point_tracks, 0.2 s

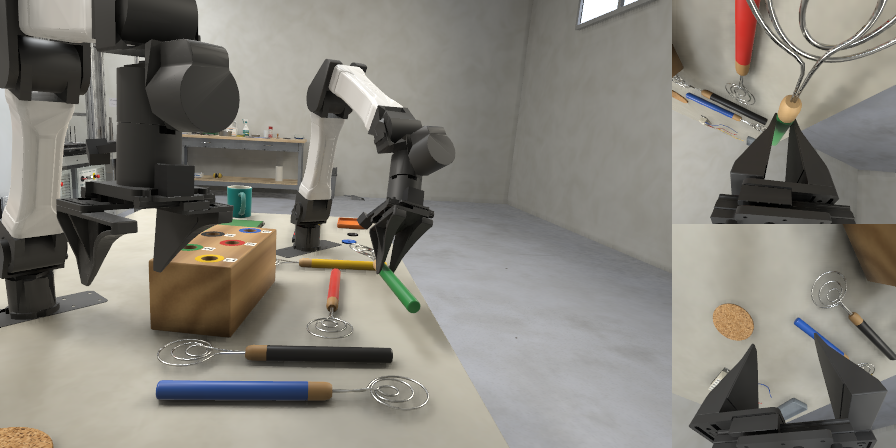R -219 45 478, -7 98 16, 58 -8 81, 75. L 83 75 778, -15 91 -38, 94 25 24, 19. Camera 298, 5 -98 -20
0: (123.4, 149.1, 0.459)
1: (75.6, 274.1, 0.440)
2: (163.6, 259.3, 0.516)
10: (391.6, 203.6, 0.823)
11: (394.5, 270.2, 0.783)
12: (373.6, 264.9, 0.773)

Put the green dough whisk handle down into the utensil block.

0: (123.8, 148.9, 0.459)
1: (76.0, 273.8, 0.440)
2: (164.0, 259.1, 0.517)
10: (391.0, 196.8, 0.813)
11: (387.9, 263.0, 0.772)
12: (373.0, 257.9, 0.763)
